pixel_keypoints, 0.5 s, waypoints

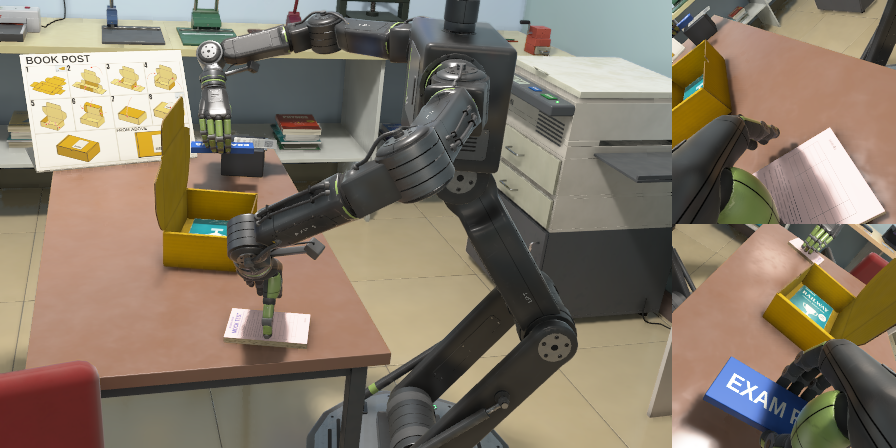R -273 -196 1988, 3 91 41, 15 40 -90, 41, tips 15 19 124, 21 75 125, 4 76 125, -12 76 121, -27 72 109. L -113 157 1418, 2 91 42, -3 42 -91, 96, tips 15 21 118, 21 -115 120, 4 -116 120, -13 -116 116, -28 -112 97. Base. Camera 762, 8 -91 -40

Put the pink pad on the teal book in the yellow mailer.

R385310500389376497389384503t500511498i500493499m500498500r500498499l500500500 L431559508432675508438623507t500500500i500496497m500500500r500500500l500499500 B500500500
